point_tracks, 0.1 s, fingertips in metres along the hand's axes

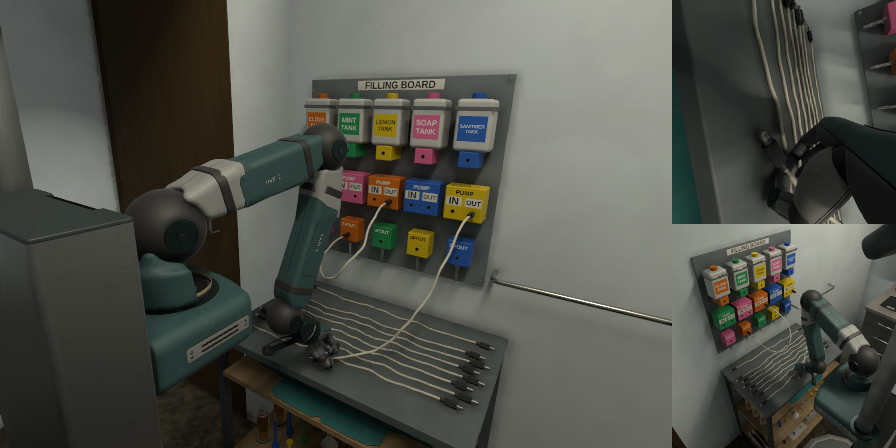R -4 348 916, 47 87 16, 17 -27 95, 0, tips 18 39 104, 19 58 107, 6 44 71. Base. Camera 591, 3 -96 -28
0: (310.5, 323.1, 0.896)
1: (332.8, 365.5, 0.906)
2: (334.2, 360.4, 0.925)
3 thumb: (0.018, 0.039, 0.104)
4 index: (0.019, 0.058, 0.107)
5 middle: (0.006, 0.044, 0.071)
base: (0.000, 0.000, 0.000)

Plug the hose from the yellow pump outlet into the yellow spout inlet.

0: (310.5, 324.1, 0.895)
1: (332.7, 366.7, 0.905)
2: (334.2, 361.6, 0.924)
3 thumb: (0.017, 0.040, 0.106)
4 index: (0.018, 0.060, 0.108)
5 middle: (0.006, 0.044, 0.074)
